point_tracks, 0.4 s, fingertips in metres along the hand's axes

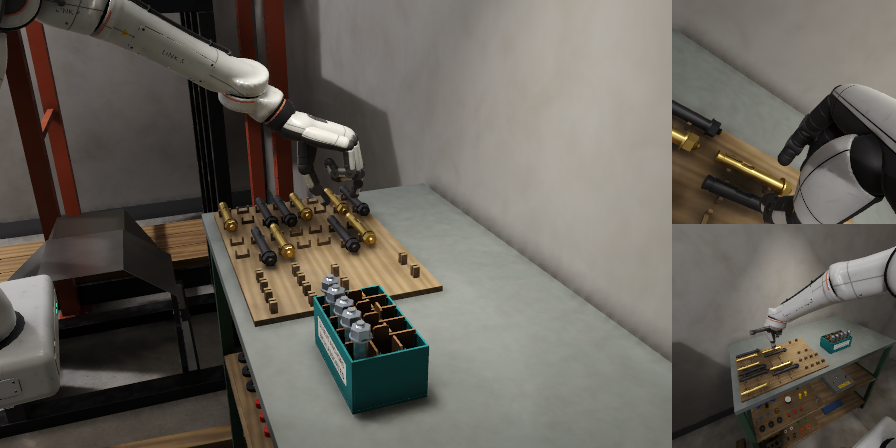R 6 -62 1258, 19 90 39, 96 -25 9, 22, tips 21 36 176, 21 97 178, 9 62 105, -14 57 94, -30 55 84. Base. Camera 553, -3 -92 -40
0: (326.1, 136.0, 1.211)
1: (328.0, 194.8, 1.256)
2: (347.9, 189.8, 1.260)
3 thumb: (0.021, 0.036, 0.176)
4 index: (0.021, 0.097, 0.178)
5 middle: (0.009, 0.062, 0.105)
6 ring: (-0.014, 0.057, 0.094)
7 little: (-0.030, 0.055, 0.084)
base: (0.000, 0.000, 0.000)

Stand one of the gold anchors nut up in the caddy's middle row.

0: (327.0, 134.8, 1.303)
1: (331.2, 188.9, 1.352)
2: (349.1, 182.6, 1.359)
4 index: (0.021, 0.097, 0.177)
6 ring: (-0.014, 0.058, 0.093)
